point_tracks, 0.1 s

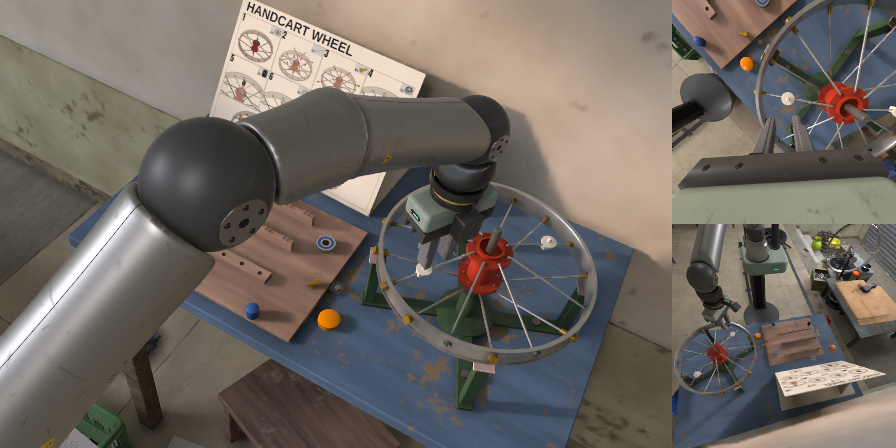R 136 41 915, -9 66 75, 87 -32 38, 24. Camera 916, 9 -66 -75
0: (453.6, 192.5, 0.825)
1: (421.4, 258.5, 0.906)
2: (447.3, 247.7, 0.923)

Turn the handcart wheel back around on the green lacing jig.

0: (475.7, 219.8, 0.801)
1: (444.5, 288.7, 0.879)
2: (463.0, 269.9, 0.903)
